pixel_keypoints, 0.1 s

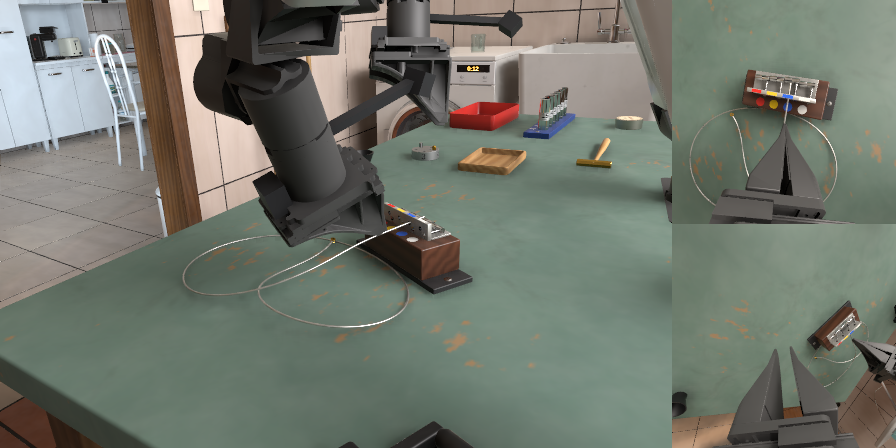R 139 -143 717, 0 100 1, 1 1 -100, 16. L 43 1 547, 28 69 67, 47 51 -72, 0. Camera 259, -5 -93 -36

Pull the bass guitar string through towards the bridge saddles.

R601205478598347465605336463 L521353510557502509547488509
